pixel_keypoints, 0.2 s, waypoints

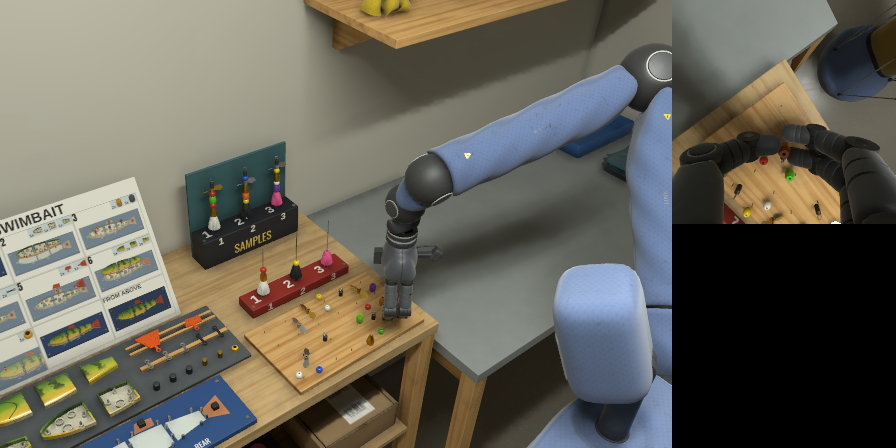R 118 174 1492, -5 81 59, 2 59 -81, 2, tips 0 -14 158, 15 7 158, -15 14 160. Base. Camera 1937, 5 -81 -59

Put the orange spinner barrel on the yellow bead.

R546529495541594494541602497t500504498i500501500m500494498 B500500500
